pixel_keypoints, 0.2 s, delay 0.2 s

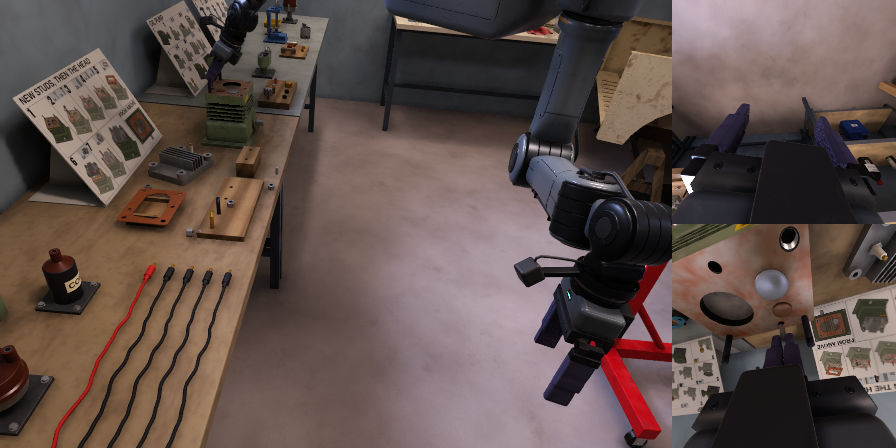R -378 -449 1437, -56 63 54, -17 55 -82, 7. L 285 184 622, -19 84 50, -25 45 -86, 94. Base. Camera 673, 8 -82 -57

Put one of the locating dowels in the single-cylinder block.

R393235504377282501375284507 B500500500
